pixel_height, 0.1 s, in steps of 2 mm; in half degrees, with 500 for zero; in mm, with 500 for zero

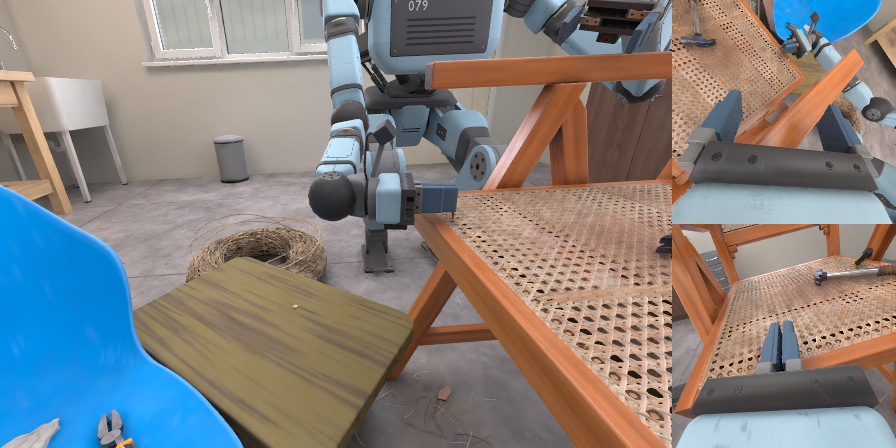R 159 150 446, 99 0 -15, -15 0 -99, 3. L 450 -73 618, -72 51 -47, -65 -25 71, 94. Camera 687, -2 38 92, 100 4 0

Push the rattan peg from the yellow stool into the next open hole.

R447197268500500500498 L598033380
